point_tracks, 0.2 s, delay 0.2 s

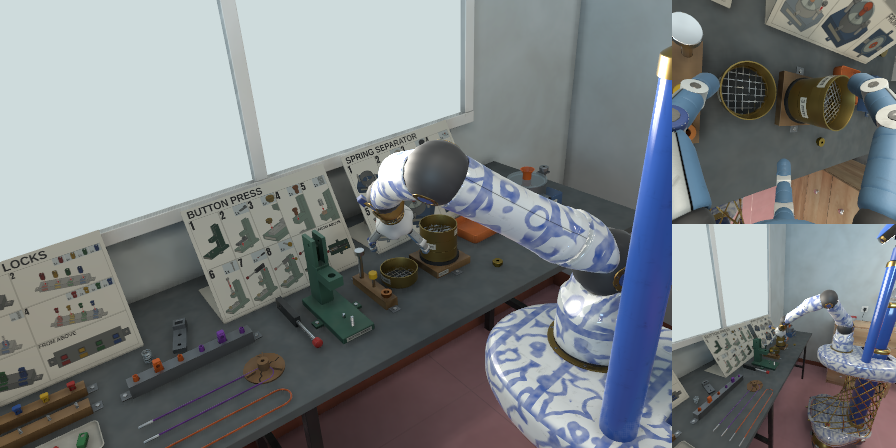R 161 27 1341, 24 34 91, 89 -46 -7, 131, tips 0 -74 146, 63 36 147, -64 36 147. Base. Camera 828, -11 -88 -47
0: (392.3, 216.9, 1.232)
1: (372.4, 247.3, 1.346)
2: (426.2, 219.9, 1.336)
3: (0.000, -0.074, 0.146)
4: (0.063, 0.036, 0.147)
5: (-0.064, 0.036, 0.147)
base: (0.000, 0.000, 0.000)

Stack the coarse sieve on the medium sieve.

0: (391.0, 222.5, 1.256)
1: (371.5, 251.9, 1.370)
2: (424.4, 224.9, 1.360)
3: (0.000, -0.073, 0.146)
5: (-0.063, 0.037, 0.146)
